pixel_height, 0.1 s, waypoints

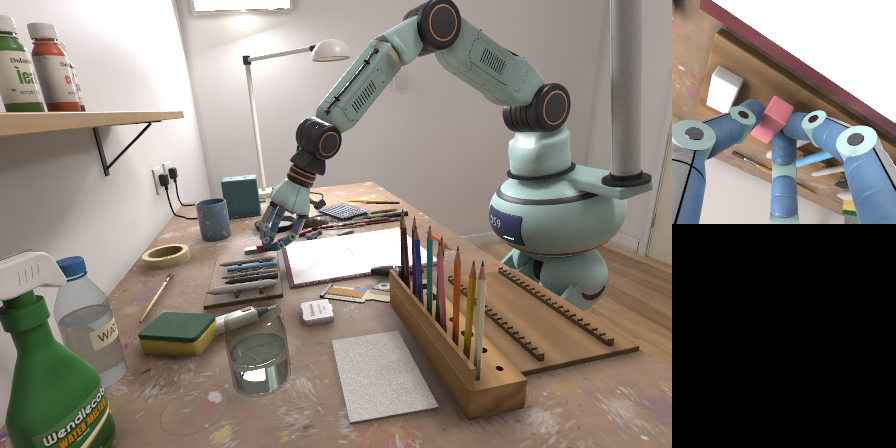R -165 283 780, -49 87 -8, 24 4 -97, 10, tips 0 -24 152, 7 4 146, -6 4 146. Base. Camera 328, -2 30 95, 100 7 0

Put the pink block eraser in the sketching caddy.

R274238057507490499490t500512497i492492494m509493494 B500500500
